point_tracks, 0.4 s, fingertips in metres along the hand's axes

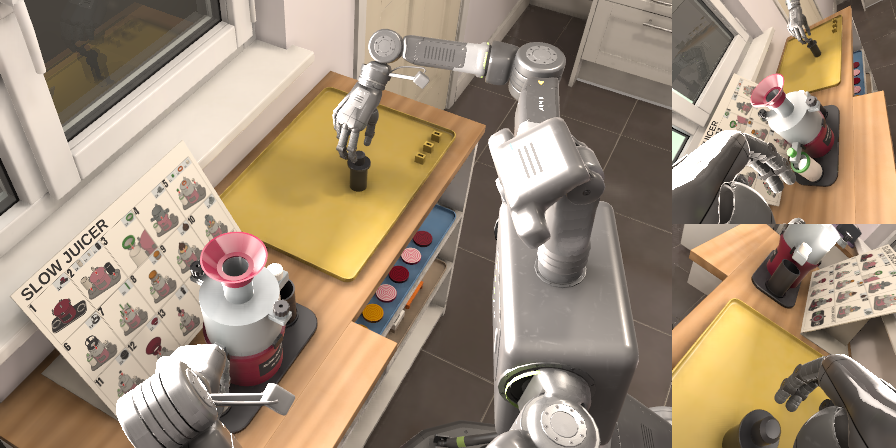R 50 -163 1557, 0 67 74, -61 58 -53, 44, tips 15 17 124, 23 76 125, 7 76 125, -10 40 66, -21 39 59. L -148 225 883, 0 67 74, 7 74 -67, 32, tips 15 -23 124, 24 -70 125, 6 -70 125, -10 -40 66, -22 -39 59. Base. Camera 1957, 0 -68 -74
0: (359.9, 102.8, 1.468)
1: (367.0, 139.4, 1.574)
2: (349.2, 155.1, 1.540)
3 thumb: (0.015, 0.017, 0.124)
4 index: (0.023, 0.076, 0.125)
5 middle: (0.007, 0.076, 0.125)
6 ring: (-0.010, 0.040, 0.066)
7 little: (-0.021, 0.039, 0.059)
10: (200.5, 354.2, 0.794)
11: (213.0, 426.7, 0.866)
12: (214.9, 388.2, 0.900)
13 thumb: (0.015, -0.023, 0.124)
14 index: (0.024, -0.070, 0.125)
15 middle: (0.006, -0.070, 0.125)
16 ring: (-0.010, -0.040, 0.066)
17 little: (-0.022, -0.039, 0.059)
base: (0.000, 0.000, 0.000)

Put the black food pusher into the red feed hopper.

0: (359.8, 111.2, 1.485)
1: (366.9, 147.1, 1.590)
2: (349.2, 162.5, 1.556)
3 thumb: (0.015, 0.018, 0.124)
7 little: (-0.022, 0.039, 0.059)
10: (200.5, 354.2, 0.794)
11: (213.0, 426.9, 0.865)
12: (214.9, 388.1, 0.900)
17 little: (-0.021, -0.039, 0.059)
